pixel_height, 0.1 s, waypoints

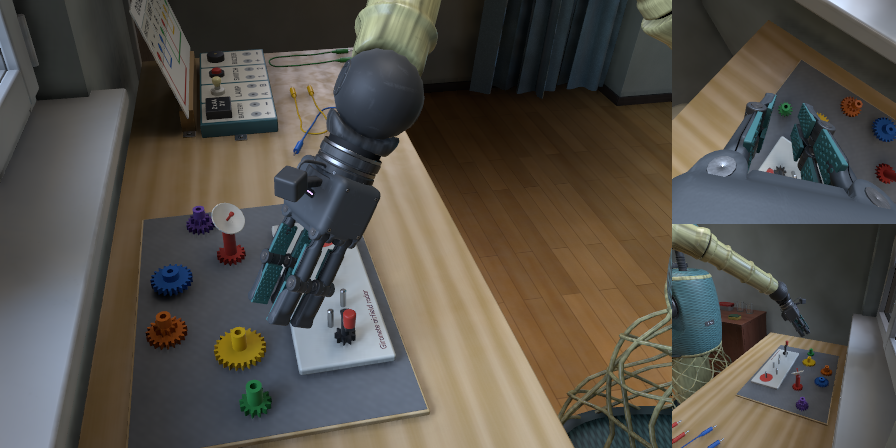R -53 467 483, -41 83 -38, -53 12 84, 32. Camera 619, 0 61 80, 100 0 0

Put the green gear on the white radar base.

R249342105523522480500
